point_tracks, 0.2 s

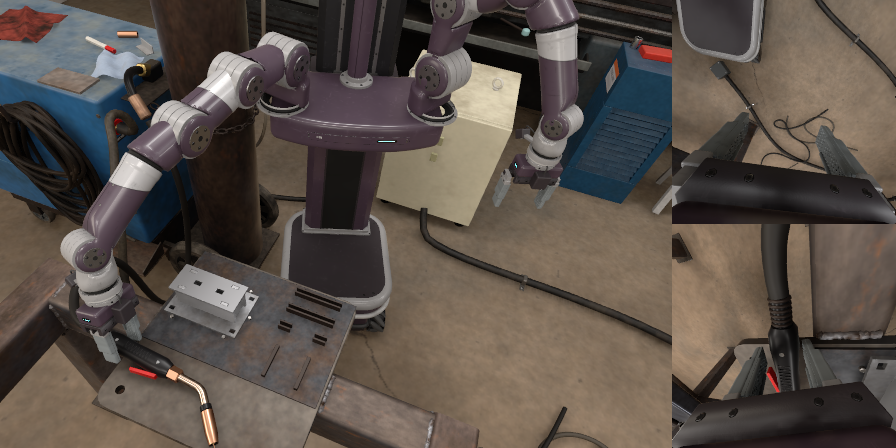R -420 238 865, 3 86 51, 32 -49 81, 50. L 436 -57 1049, -8 67 74, 100 4 7, 94. Base. Camera 1528, 8 -67 -74
0: (103.9, 296.5, 0.804)
1: (109.1, 356.9, 0.837)
2: (134.5, 331.5, 0.894)
10: (538.5, 160.7, 0.961)
11: (540.1, 200.4, 1.054)
12: (494.1, 198.3, 1.045)
base: (0.000, 0.000, 0.000)

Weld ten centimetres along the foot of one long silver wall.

0: (104.9, 296.1, 0.806)
1: (108.4, 356.6, 0.837)
2: (134.1, 331.6, 0.894)
10: (538.6, 160.8, 0.961)
11: (540.2, 200.5, 1.054)
12: (494.2, 198.4, 1.046)
